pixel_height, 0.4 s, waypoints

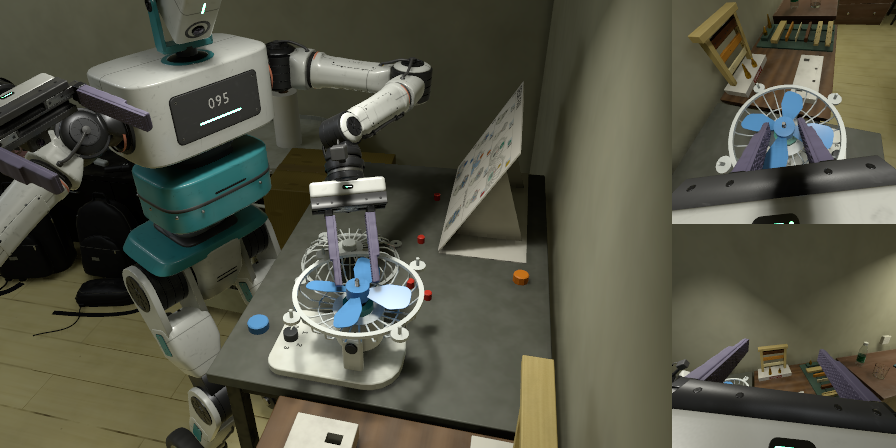R -296 272 609, 85 15 -50, -52 14 -84, 128. L -1 596 752, 6 72 -69, -100 0 -9, 51. Base. Camera 773, -3 54 84, 100 6 0

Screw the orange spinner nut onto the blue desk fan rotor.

L359260209501497500500 B500500500
